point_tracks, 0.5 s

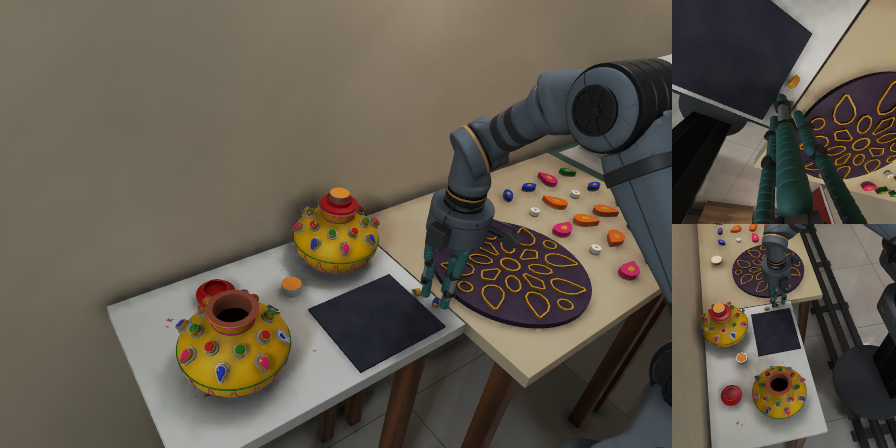R 188 125 919, -7 80 59, -29 -58 76, 31. Base. Camera 1426, 7 -80 -59
0: (452.2, 240.3, 0.848)
1: (444.6, 301.6, 0.899)
2: (432.1, 282.3, 0.938)
base: (0.000, 0.000, 0.000)

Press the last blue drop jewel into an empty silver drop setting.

0: (449.7, 247.0, 0.860)
1: (441.6, 305.6, 0.914)
2: (431.5, 288.9, 0.948)
